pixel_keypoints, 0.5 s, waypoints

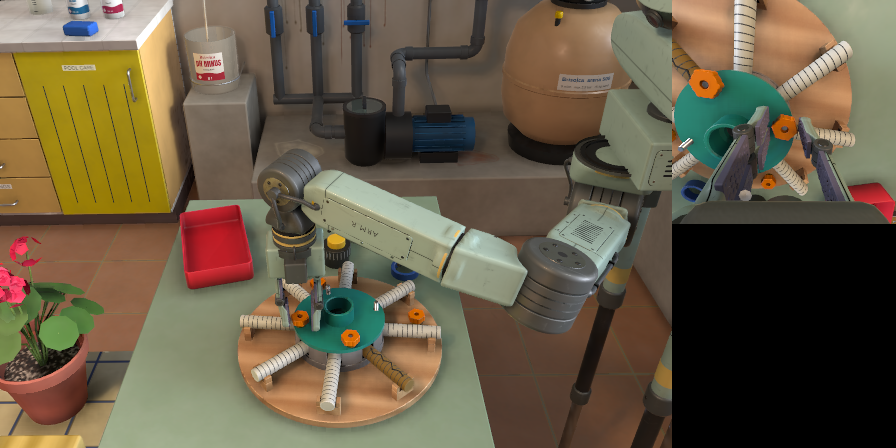R -56 143 1012, 2 83 56, -100 5 -3, 34. Base. Camera 775, -2 -83 -56

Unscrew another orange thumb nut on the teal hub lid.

R459542500469648479457618521 B500500500
